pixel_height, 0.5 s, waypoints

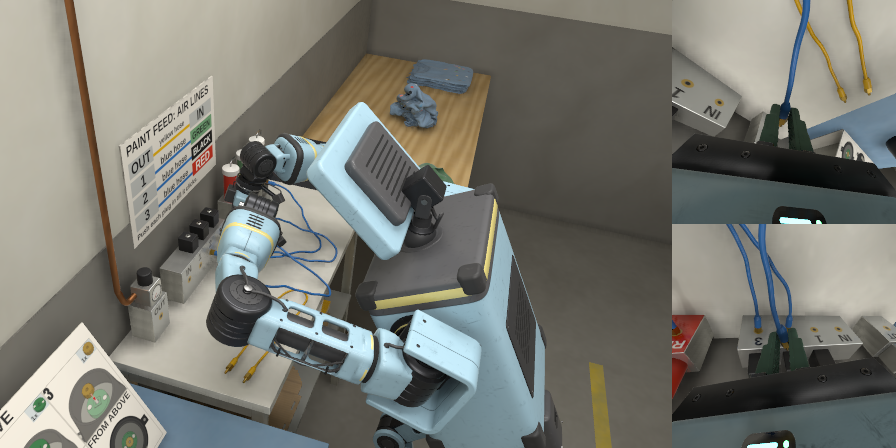R -196 929 1279, -31 95 -11, 6 -9 -99, 13. L -169 933 1058, -30 95 -10, 32 1 -95, 13. Base. Camera 1059, 5 57 82, 100 -8 0

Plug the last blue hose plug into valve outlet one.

R258200118503522500487 L232267119502542500487
